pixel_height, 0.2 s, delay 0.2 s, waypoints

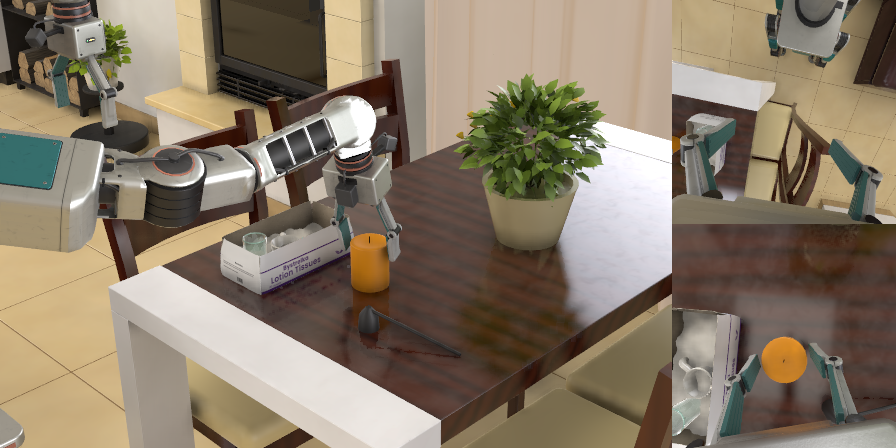R 32 889 1753, 12 97 23, 87 0 -49, 83. L -465 680 1877, 0 100 0, -69 0 72, 144. Camera 967, -1 43 90, 100 3 0

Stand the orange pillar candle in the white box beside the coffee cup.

R368243080499500500477 L085115287
